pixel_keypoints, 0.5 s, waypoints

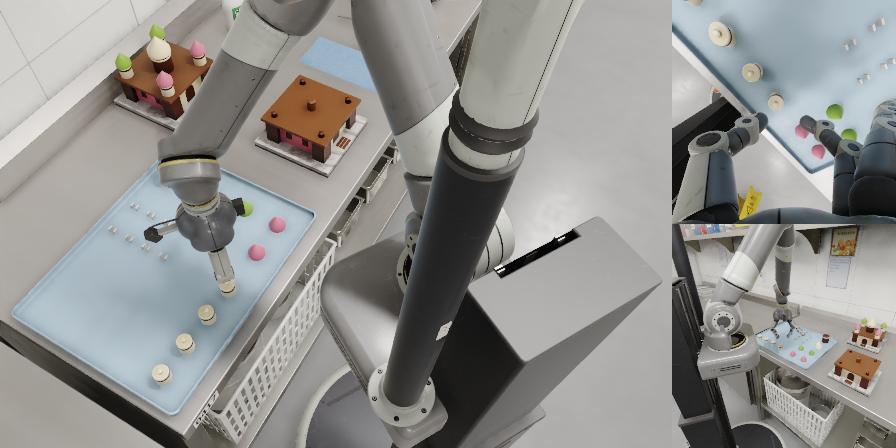R -218 64 1069, -1 56 83, -37 -77 52, 43, tips 0 -34 176, 30 122 159, 0 32 178, -30 122 160. Base. Camera 1031, 1 -56 -83

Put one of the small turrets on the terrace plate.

R354570491372635494361600490t500500500i500504496m500500500r500504496 B500500500
